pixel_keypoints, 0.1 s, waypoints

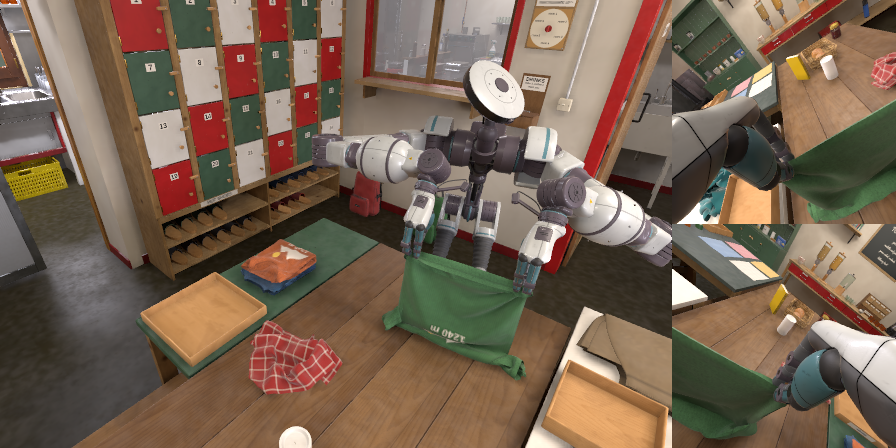R 228 76 1091, -7 90 43, -53 33 -78, 0, tips 21 46 154, 32 63 155, 6 62 154. L 476 156 964, -6 90 43, 52 -34 79, 0, tips 21 -45 153, 30 -63 155, 6 -62 153. Base. Camera 902, 2 -86 -51

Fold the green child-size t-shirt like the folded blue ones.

R586468491581521501578527495t503523492i497485494m500495498 L700514490687571498686577498t502480493i499513496m500503499 B500500500
